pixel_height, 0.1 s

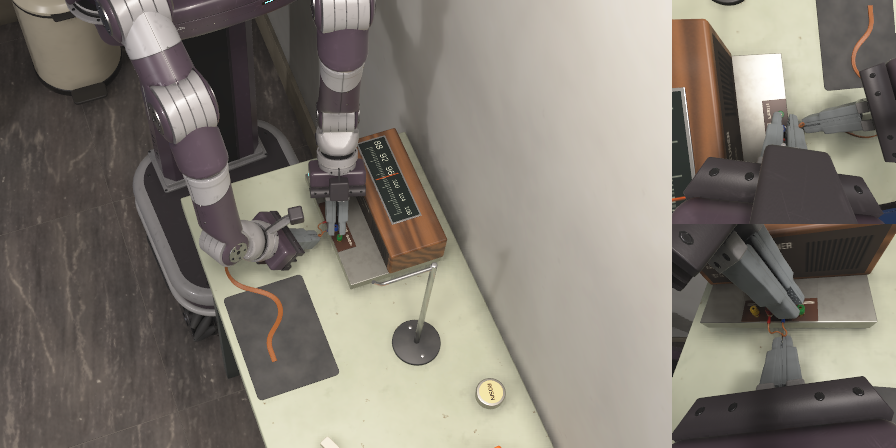R 1 1760 931, 62 69 39, 52 1 -85, 1. L 49 1732 945, 1 88 -47, -100 -3 -8, 8. Camera 1782, 2 88 48, 100 -3 0

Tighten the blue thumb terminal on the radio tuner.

R308239022500500500499 L335224050499547496492
